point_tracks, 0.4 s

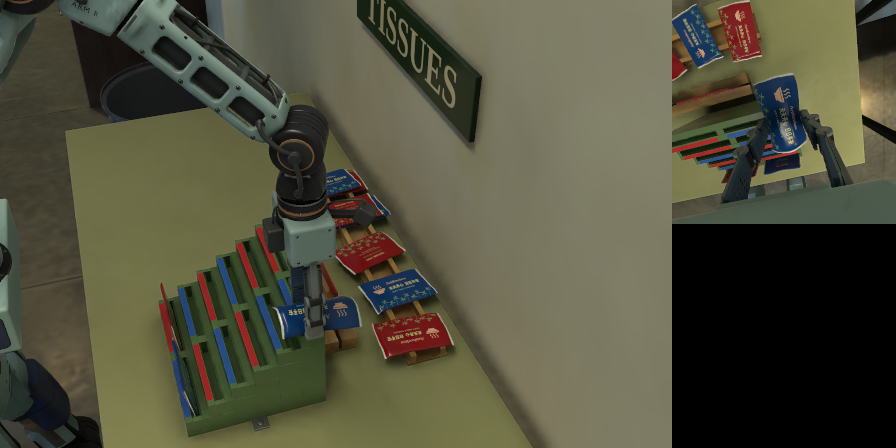R -41 121 1117, 1 79 61, 31 58 -75, 57. Base. Camera 971, -1 -79 -61
0: (303.1, 243.0, 1.044)
1: (298.3, 291.3, 1.146)
2: (313.9, 327.1, 1.089)
base: (0.000, 0.000, 0.000)

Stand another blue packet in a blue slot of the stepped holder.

0: (301.5, 248.3, 1.044)
1: (296.4, 296.3, 1.146)
2: (311.9, 332.3, 1.088)
